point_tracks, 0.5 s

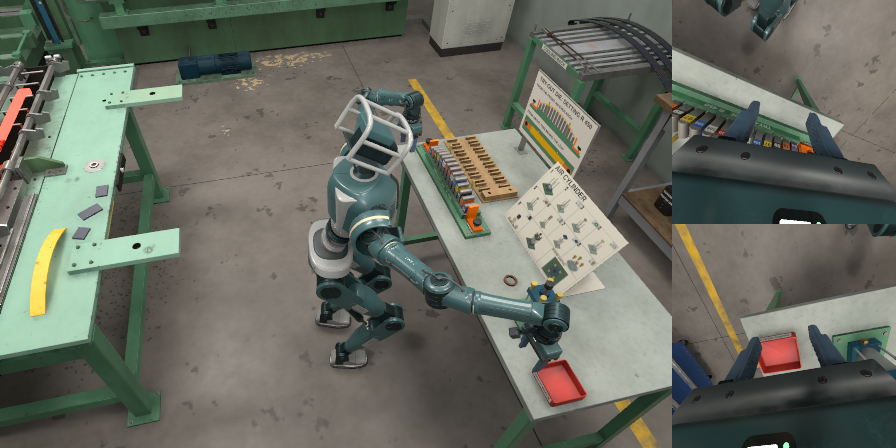R 556 379 1303, -1 68 73, -24 -71 66, 66. L 300 -333 1902, 0 68 73, -41 -66 62, 66. Base. Camera 2229, -1 -68 -73
0: (543.3, 334.0, 1.215)
1: (537.1, 369.1, 1.274)
2: (521.5, 342.0, 1.331)
10: (410.1, 118.9, 1.815)
11: (401.5, 137.7, 1.929)
12: (411.9, 149.1, 1.876)
base: (0.000, 0.000, 0.000)

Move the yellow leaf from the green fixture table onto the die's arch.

0: (543.2, 334.0, 1.215)
1: (537.0, 369.0, 1.274)
2: (521.4, 342.0, 1.331)
10: (410.0, 118.9, 1.815)
11: (401.4, 137.7, 1.929)
12: (411.8, 149.1, 1.876)
base: (-0.086, -0.028, -0.240)
